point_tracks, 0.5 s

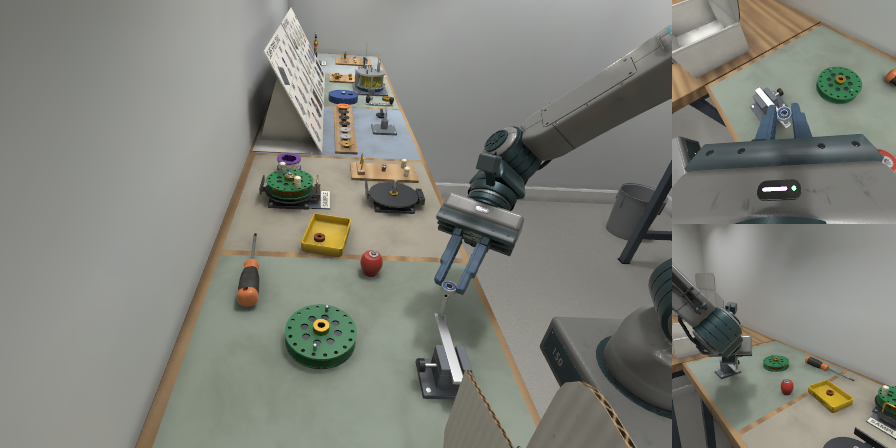R 162 78 591, -49 82 -28, -83 -34 44, 21. Camera 1348, 6 -83 -55
0: (484.3, 209.1, 0.625)
1: (464.9, 284.9, 0.582)
2: (437.2, 273.3, 0.600)

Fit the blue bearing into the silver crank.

0: (482.4, 215.0, 0.625)
1: (455.7, 288.1, 0.587)
2: (442.0, 282.2, 0.596)
